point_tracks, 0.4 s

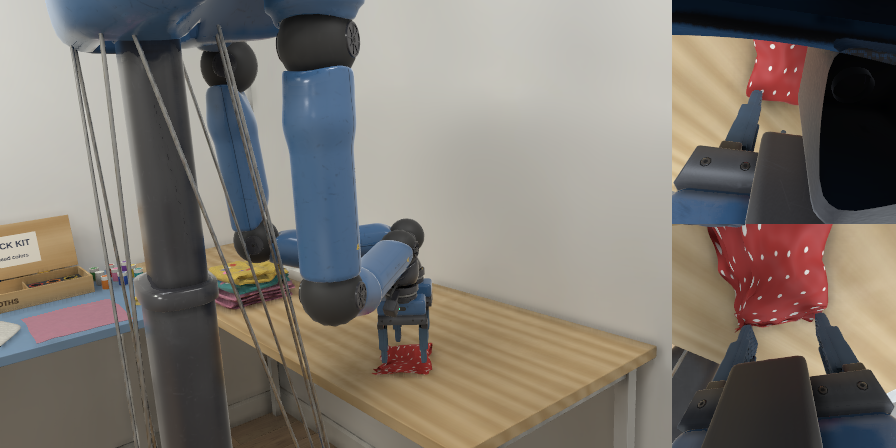R 139 267 1269, 7 98 20, 99 -4 -14, 68. L 167 244 1372, 8 98 20, -98 3 21, 49. Base. Camera 1368, -7 -98 -20
0: (400.2, 297.8, 1.245)
1: (381.5, 354.3, 1.275)
2: (425.0, 353.7, 1.262)
10: (408.0, 281.5, 1.347)
11: (395.3, 333.6, 1.379)
12: (426.7, 333.7, 1.365)
base: (0.000, 0.000, 0.000)

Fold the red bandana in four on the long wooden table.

0: (400.2, 306.1, 1.249)
1: (381.0, 362.2, 1.280)
2: (425.8, 361.8, 1.266)
10: (409.1, 289.0, 1.352)
11: (396.2, 341.0, 1.382)
12: (427.5, 341.2, 1.368)
